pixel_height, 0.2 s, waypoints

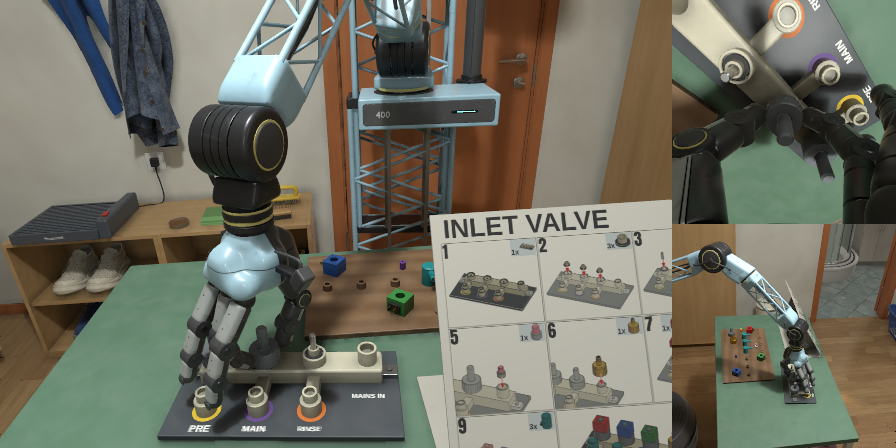R -119 395 481, -2 100 -2, -73 -3 -69, 34, tips 0 -30 175, 30 94 176, 0 27 178, -30 97 176. Base. Camera 458, -2 42 91, 100 6 0

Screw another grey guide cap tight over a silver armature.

R263344062500502500485t500516495i500500500m500475490r500500500 B500500500
